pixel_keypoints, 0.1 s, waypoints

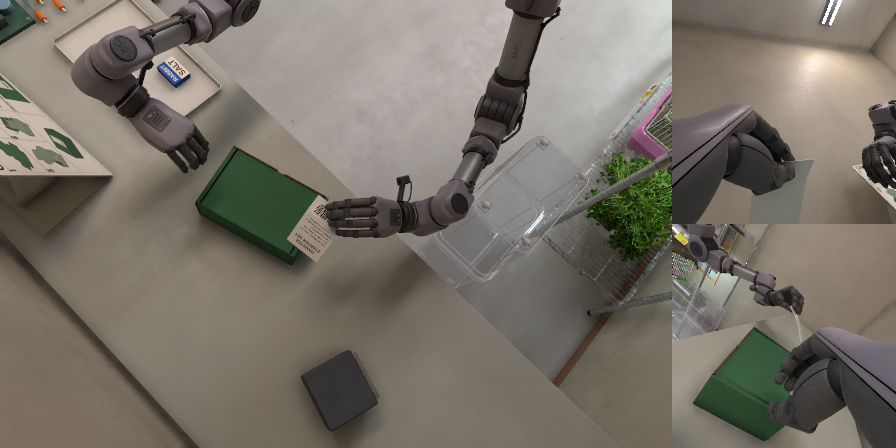R -286 -146 1009, 14 44 89, 85 41 -33, 21, tips 15 29 124, 22 64 125, 5 65 126, -12 65 122, -32 66 109. L -6 -26 971, -100 5 4, 5 5 100, 0, tips 15 -44 123, 21 -56 125, 5 -55 124, -11 -51 121, -29 -53 109. Base. Camera 1961, 13 -30 -95

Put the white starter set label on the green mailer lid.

R332335500352387499364396501t500501500i500500501m500500500r500500500l500500500 L559476499497480499497479499t501495498i499508497m500501499r500501500l500500500 B499441535
